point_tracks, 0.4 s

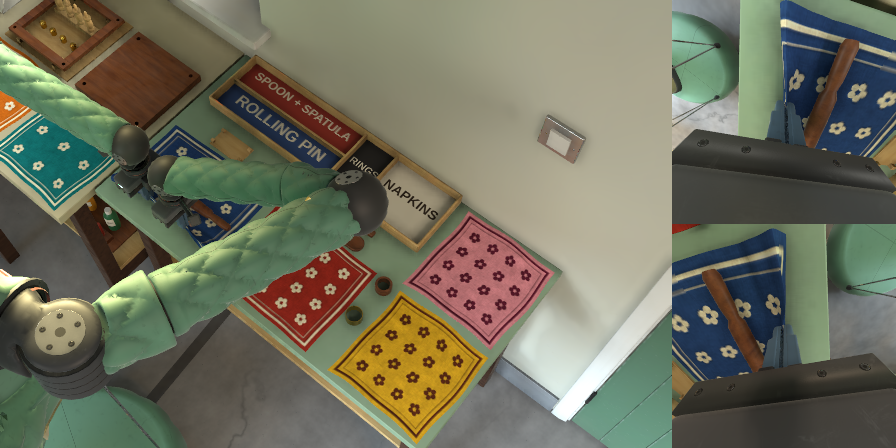R -360 -5 2016, 0 47 88, -64 68 -36, 2. L -452 -74 2052, 0 47 88, 64 -67 36, 2. Base. Camera 1809, 0 -47 -88
0: (173.9, 195.4, 1.910)
1: (185.5, 217.8, 2.020)
2: (178.9, 224.1, 2.012)
10: (136.3, 165.7, 1.946)
11: (149.7, 189.2, 2.056)
12: (143.1, 195.3, 2.048)
base: (0.000, 0.000, 0.000)

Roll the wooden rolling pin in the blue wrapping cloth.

0: (178.8, 186.9, 1.904)
1: (187.3, 212.4, 2.011)
2: (181.2, 217.9, 2.003)
10: (140.5, 157.7, 1.940)
11: (151.3, 184.2, 2.047)
12: (145.1, 189.5, 2.038)
